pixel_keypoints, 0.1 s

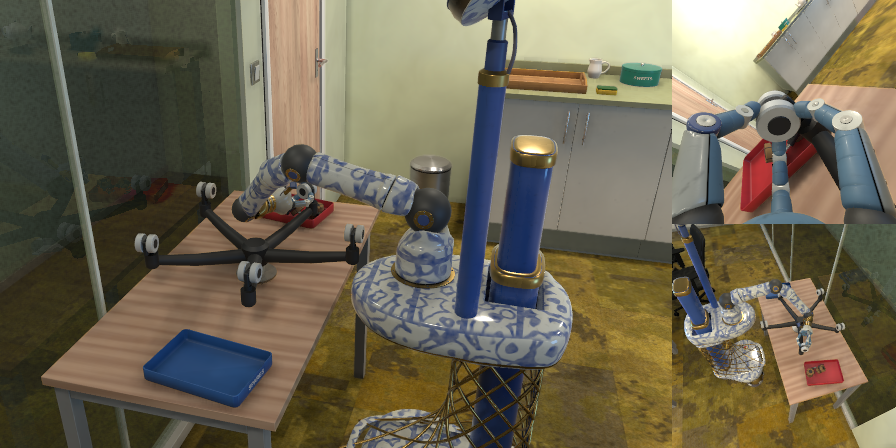R -104 -96 2046, 65 -22 73, 14 98 16, 43, tips 0 -37 147, 25 5 145, -24 7 145. Base. Camera 967, 1 -90 -44

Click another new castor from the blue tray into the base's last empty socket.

R440462500465443502467464500t500539483i463488477m533489478 B500500500
